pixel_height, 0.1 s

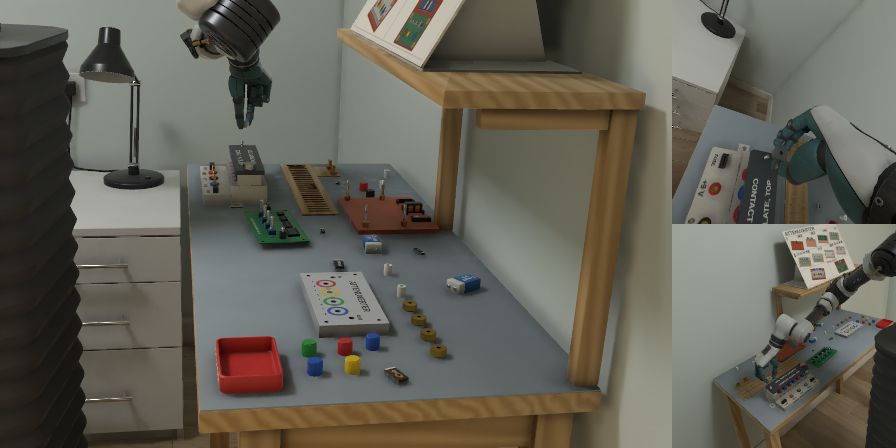R -177 354 1769, 0 100 0, 13 0 99, 17, tips 15 29 125, 24 60 126, 6 62 125, -10 43 56, -22 42 51. Base. Camera 474, 1 31 95, 100 -4 0

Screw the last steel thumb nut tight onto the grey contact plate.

R242119120500498500485t502513496i498492498m500494498r500500500l500500500 B500500500
